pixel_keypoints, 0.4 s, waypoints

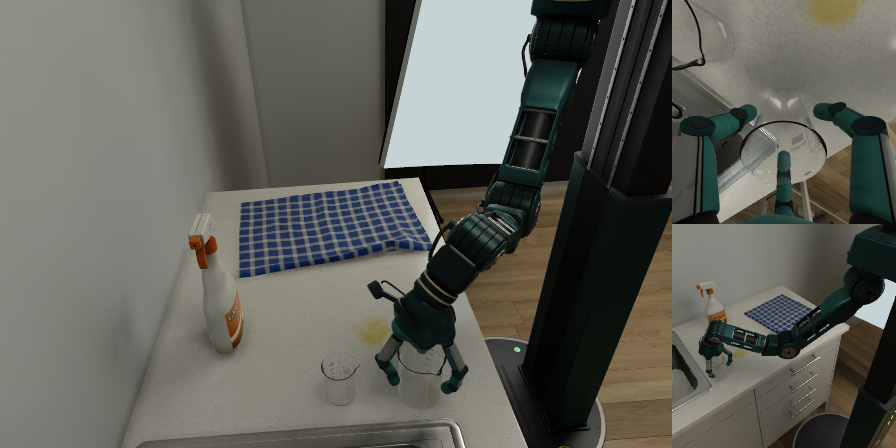R 136 233 768, 5 83 56, 95 -22 23, 76, tips 0 -45 152, 41 24 153, -41 24 153. Camera 688, -5 -83 -56

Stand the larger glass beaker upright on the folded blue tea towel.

R587634500559725502606704498t500505500i491495500m504498500
